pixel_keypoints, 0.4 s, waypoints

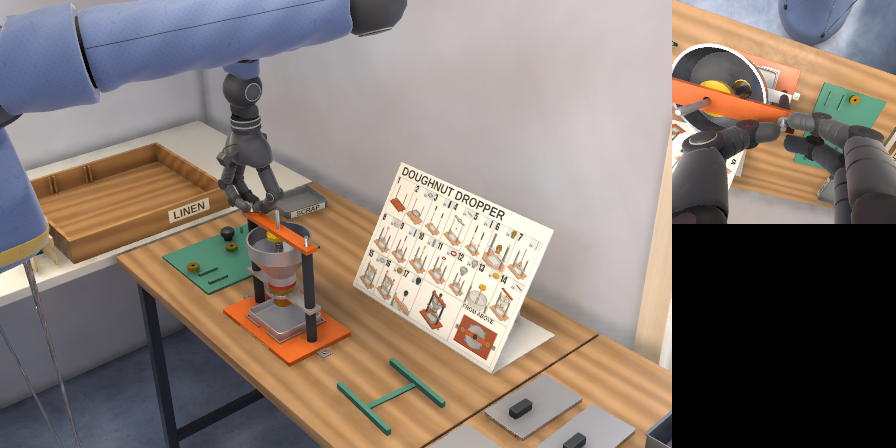R -171 -32 1739, 4 88 47, -78 -27 56, 6, tips 0 -16 159, 15 14 160, -15 11 159. Base. Camera 1036, -3 -88 -48

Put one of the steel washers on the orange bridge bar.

R413397500424479498411472502t500493500i500507500m500508500 B500500500
